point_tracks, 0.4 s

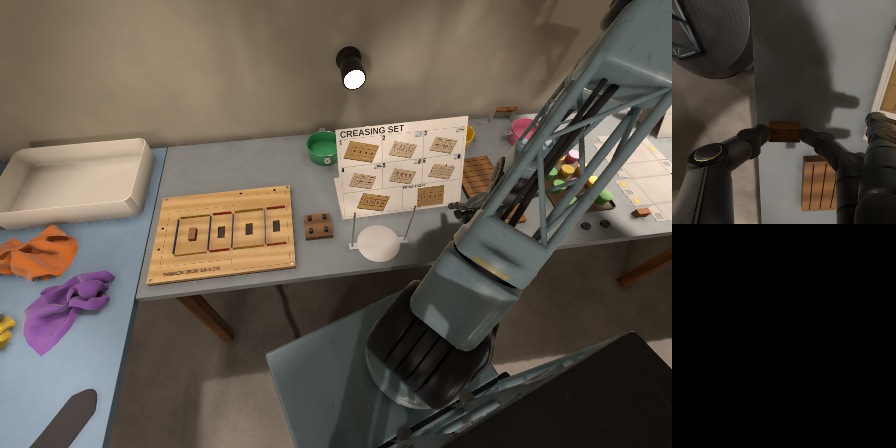R 422 32 1013, 0 52 85, -12 -85 52, 37, tips 0 -30 175, 30 110 168, 0 30 177, -30 110 168. Base. Head -25 56. Camera 923, 0 -55 -83
0: (485.8, 212.0, 0.911)
1: (473.6, 241.3, 0.998)
2: (467.4, 225.4, 1.028)
3: (0.000, -0.030, 0.175)
4: (0.030, 0.110, 0.168)
5: (0.000, 0.030, 0.177)
6: (-0.030, 0.110, 0.168)
base: (0.000, 0.000, 0.000)
head: (-0.437, 0.983)

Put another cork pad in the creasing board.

0: (486.7, 210.7, 0.906)
1: (473.5, 238.2, 0.997)
2: (468.8, 226.3, 1.019)
3: (0.000, -0.007, 0.167)
4: (0.030, 0.100, 0.175)
5: (0.000, -0.004, 0.163)
6: (-0.030, 0.100, 0.175)
